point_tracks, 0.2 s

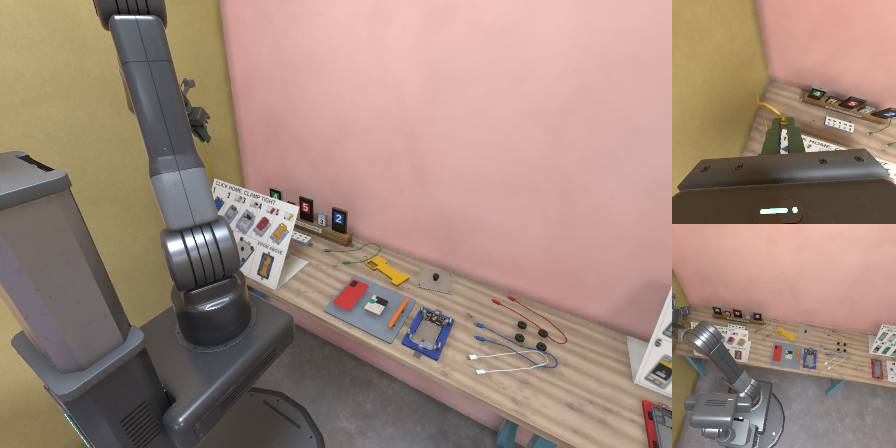R -423 -277 1069, 15 37 92, 98 6 -19, 9. Base. Camera 711, 2 -85 -52
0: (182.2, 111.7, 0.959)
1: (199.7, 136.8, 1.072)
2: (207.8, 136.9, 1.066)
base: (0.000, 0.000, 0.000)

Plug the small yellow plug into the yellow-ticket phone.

0: (176.7, 113.8, 0.968)
1: (195.5, 137.4, 1.082)
2: (201.0, 137.7, 1.078)
